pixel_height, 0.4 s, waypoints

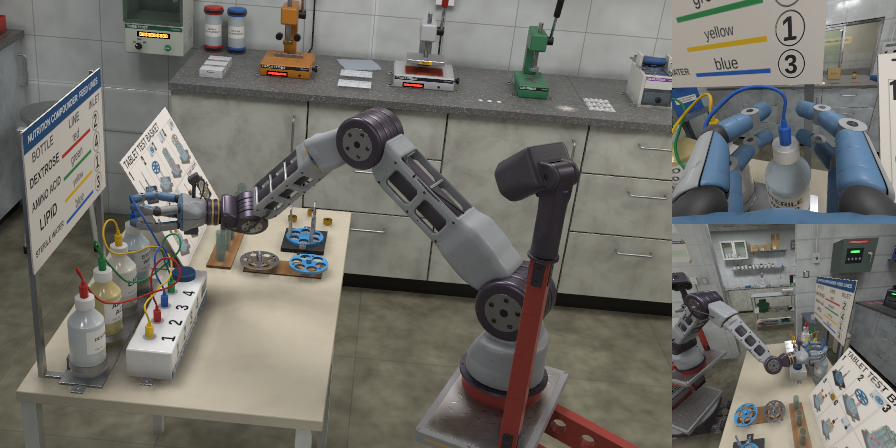R -382 828 1779, -98 -4 -18, -19 4 98, 27, tips 18 -21 146, 18 21 146, -18 22 146, -18 -22 146. Base. Camera 1025, 3 42 91, 100 -7 0

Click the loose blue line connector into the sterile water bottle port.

R157205208500500500502t500498500i500502500m500502500r500498500 B500500500
